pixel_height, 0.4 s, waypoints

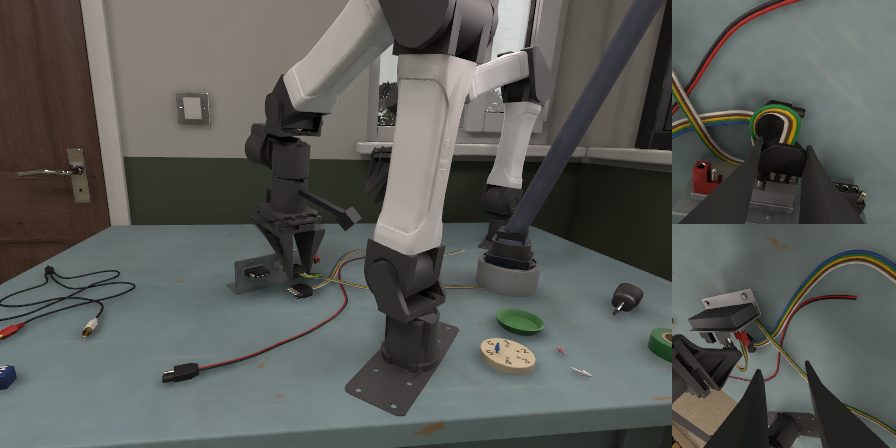R 77 125 739, -46 80 -38, 70 59 40, 31. L -55 218 550, -8 99 10, -79 0 -62, 31. Camera 262, 1 25 97, 100 -2 0

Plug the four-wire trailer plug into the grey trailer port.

R371194137499499501500 L297268044500506501490
